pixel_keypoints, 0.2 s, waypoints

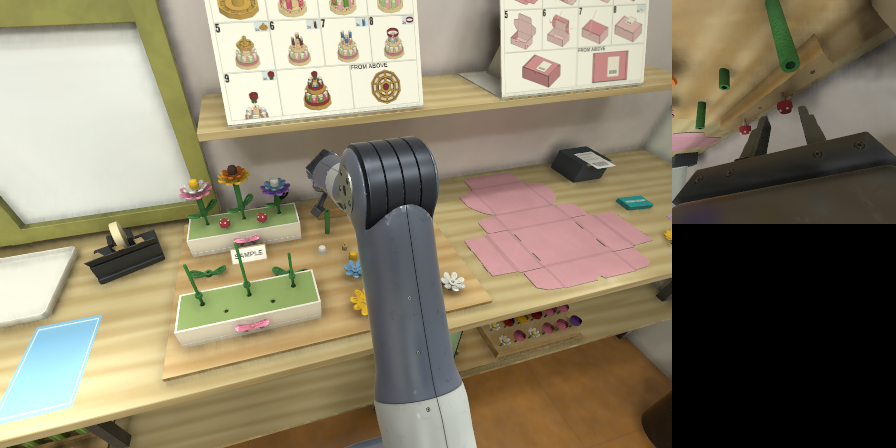R 19 -90 900, 18 11 98, -96 -18 20, 42. Base. Head -14 41. Camera 634, 0 -75 -66

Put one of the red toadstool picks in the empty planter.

R499436505516454505496449505 B500500500
